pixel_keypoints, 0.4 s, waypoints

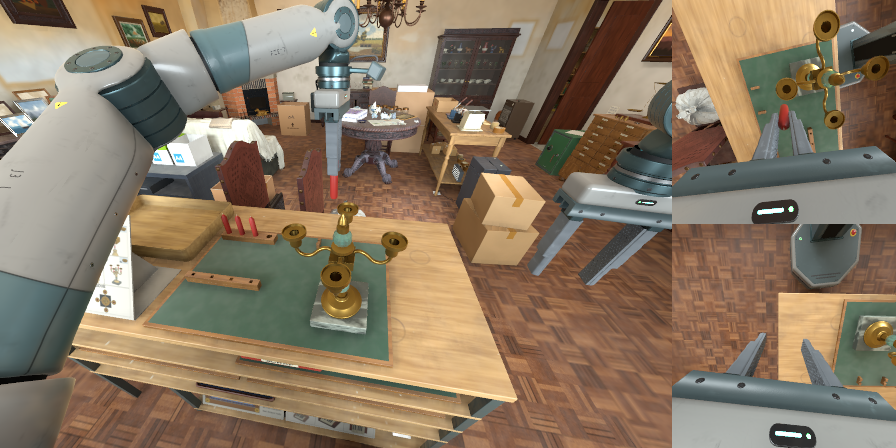R 390 80 386, 0 80 60, -96 -17 23, 66. L -5 -136 542, 0 81 58, -21 57 -79, 19. Base. Camera 1445, 0 -80 -60

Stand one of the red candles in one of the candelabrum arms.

R775482500 L515349481511433489514426478 B500500500
